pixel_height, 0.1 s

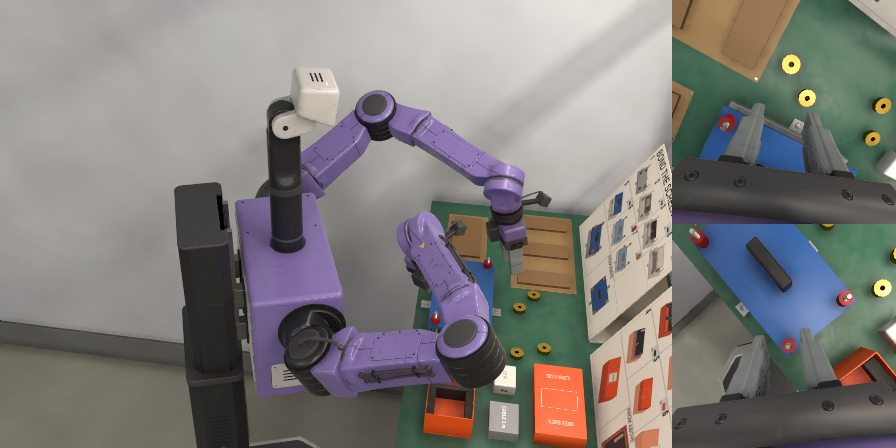R 217 1191 1396, 27 91 32, 77 0 -64, 34. L 391 1212 1517, 20 98 0, 17 -4 -99, 42. Base. Camera 1325, 0 59 81, 100 0 0

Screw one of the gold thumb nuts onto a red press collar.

R439288134500500500500 L521273100499489518500 B500500500
